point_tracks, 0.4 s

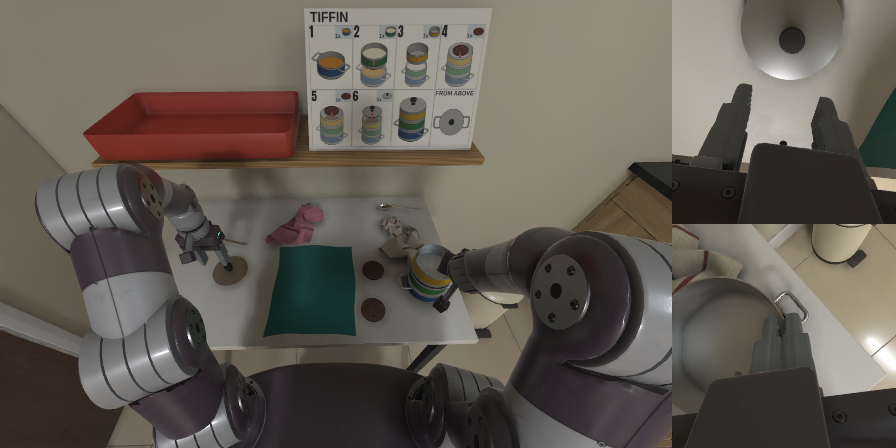R 311 117 643, 32 16 93, 86 37 -36, 5. L -343 100 708, 0 68 74, 100 0 0, 50. Base. Head 0 48. Camera 709, 0 -67 -74
0: (463.1, 269.4, 0.531)
1: (450.9, 266.6, 0.647)
2: (461.0, 270.8, 0.638)
10: (196.0, 230.8, 0.619)
11: (226.0, 258.5, 0.708)
12: (201.2, 258.6, 0.708)
base: (0.000, 0.000, 0.000)
head: (-0.001, 0.838)

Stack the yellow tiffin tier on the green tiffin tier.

0: (462.4, 270.8, 0.534)
1: (451.4, 268.2, 0.650)
2: (459.4, 271.6, 0.643)
10: (195.9, 230.9, 0.619)
11: (225.9, 258.5, 0.708)
12: (201.2, 258.6, 0.708)
